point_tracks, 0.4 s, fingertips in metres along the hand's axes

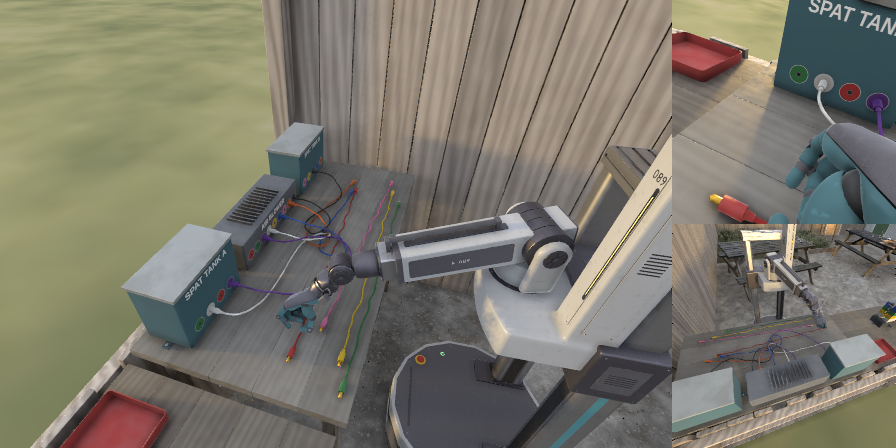R -113 300 990, -8 97 24, -96 -14 24, 10, tips 17 28 104, 18 68 105, 6 36 87, -9 32 78, -18 32 70. Base. Camera 902, 2 -78 -62
0: (296.8, 290.4, 0.961)
1: (299.7, 330.7, 0.987)
2: (289.8, 328.5, 0.994)
3 thumb: (0.017, 0.028, 0.104)
4 index: (0.018, 0.068, 0.105)
5 middle: (0.006, 0.036, 0.087)
6 ring: (-0.009, 0.032, 0.078)
7 little: (-0.018, 0.032, 0.070)
base: (0.000, 0.000, 0.000)

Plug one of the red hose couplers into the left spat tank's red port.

0: (296.6, 293.1, 0.962)
1: (299.9, 333.4, 0.988)
2: (290.0, 331.3, 0.995)
5 middle: (0.006, 0.037, 0.087)
7 little: (-0.017, 0.032, 0.070)
